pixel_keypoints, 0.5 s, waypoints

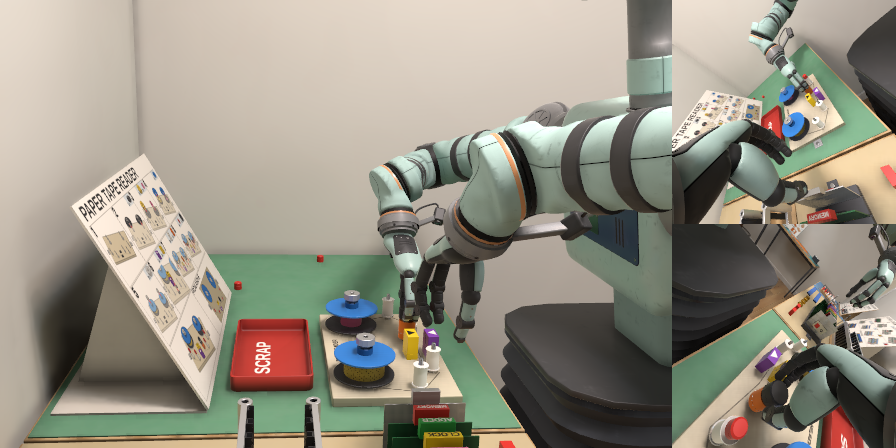R 111 131 1013, -4 97 26, 9 26 -96, 32, tips 11 17 104, 20 61 105, 5 62 106. L 117 104 690, -3 97 25, 42 24 -87, 33, tips 13 -17 104, 18 -62 105, 3 -62 105. Base. Camera 438, 3 -97 -25

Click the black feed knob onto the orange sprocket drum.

R577500486568604488576625482t501500500i500501500m500501500 L618480500623658503596633497t500500500i500500500m500500500 B500500500
